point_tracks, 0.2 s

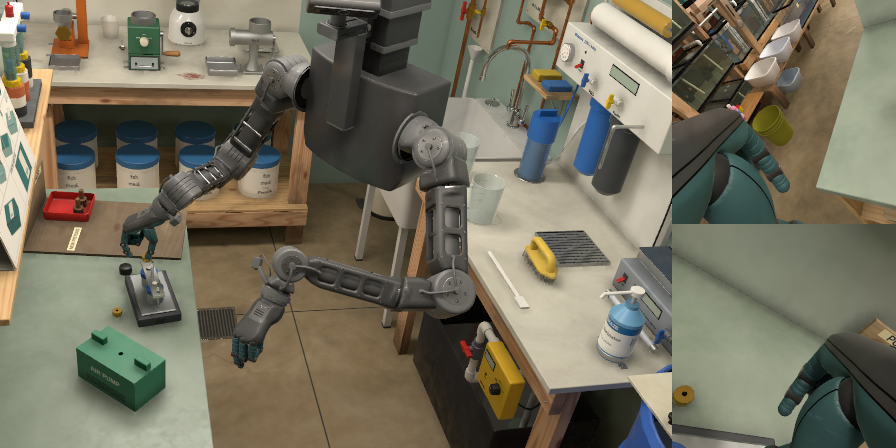R -505 76 2001, -13 83 55, -99 -10 -8, 17, tips 15 24 124, 15 69 125, 6 43 73, -10 40 66. L -188 282 1656, -12 84 54, 54 -40 74, 16, tips 15 -25 124, 15 -69 126, 7 -43 74, -10 -40 66. Base. Camera 1342, 12 -83 -54
0: (137.1, 213.8, 1.936)
1: (144.9, 253.5, 2.003)
2: (130.4, 252.1, 2.000)
3: (0.015, 0.024, 0.124)
4: (0.015, 0.069, 0.125)
5: (0.006, 0.043, 0.073)
6: (-0.010, 0.040, 0.066)
10: (249.8, 312.2, 1.592)
11: (251.6, 351.7, 1.669)
12: (241.1, 360.6, 1.643)
13: (0.015, -0.025, 0.124)
14: (0.015, -0.069, 0.126)
15: (0.007, -0.043, 0.074)
16: (-0.010, -0.040, 0.066)
base: (0.000, 0.000, 0.000)

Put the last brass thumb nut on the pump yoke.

0: (128.8, 223.8, 1.915)
1: (137.3, 262.1, 1.987)
2: (122.4, 263.8, 1.974)
3: (0.014, 0.024, 0.124)
5: (0.006, 0.043, 0.074)
10: (249.8, 312.2, 1.591)
11: (251.5, 351.7, 1.669)
12: (241.2, 360.5, 1.642)
15: (0.006, -0.043, 0.074)
